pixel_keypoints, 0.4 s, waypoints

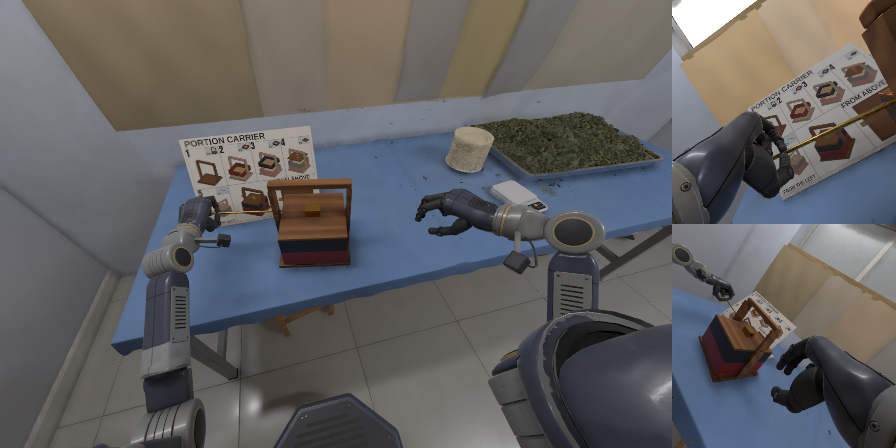R 211 -2 544, -39 31 87, -62 -79 1, 26, tips 15 27 124, 23 67 125, 6 67 125, -10 40 66, -22 39 60. L -347 -32 699, 0 1 100, 15 99 -1, 0, tips 18 -37 106, 19 -52 107, 7 -45 63, -11 -43 56, -22 -42 51. Base. Head -12 47. Camera 1382, 0 -68 -73

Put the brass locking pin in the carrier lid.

R636467500597511500583483500t500499500i500500500m500500500r500500500l500500500 L392476503411487502410473503t502492496i501507495m500500500r500500500l501501501 B500500500
